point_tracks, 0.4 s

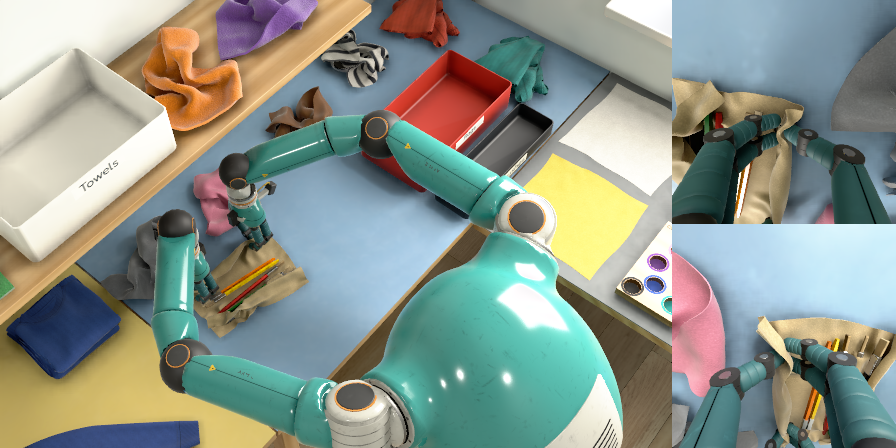R -182 35 1917, 7 60 80, 75 50 -44, 0, tips 0 -5 143, 12 6 144, -12 6 145. L -294 142 1865, 5 58 82, -76 -51 41, 3, tips 0 9 141, 12 -11 144, -12 -11 144. Base. Camera 1614, -4 -57 -82
0: (244.4, 205.4, 1.821)
1: (249.4, 236.5, 1.922)
2: (255.8, 241.1, 1.913)
3: (0.000, -0.005, 0.143)
4: (0.012, 0.006, 0.144)
5: (-0.012, 0.006, 0.145)
10: (187.1, 258.8, 1.767)
11: (194.1, 286.2, 1.870)
12: (201.5, 292.0, 1.860)
13: (0.000, 0.009, 0.141)
14: (0.012, -0.011, 0.144)
15: (-0.012, -0.011, 0.144)
base: (0.000, 0.000, 0.000)

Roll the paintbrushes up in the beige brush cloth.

0: (244.4, 205.4, 1.822)
1: (249.4, 236.5, 1.922)
2: (255.7, 241.1, 1.913)
3: (0.000, 0.003, 0.138)
4: (0.012, -0.001, 0.141)
5: (-0.012, -0.001, 0.141)
10: (187.3, 259.1, 1.770)
11: (194.3, 287.0, 1.872)
12: (201.8, 292.8, 1.863)
13: (0.000, 0.009, 0.143)
14: (0.012, -0.011, 0.145)
15: (-0.012, -0.010, 0.145)
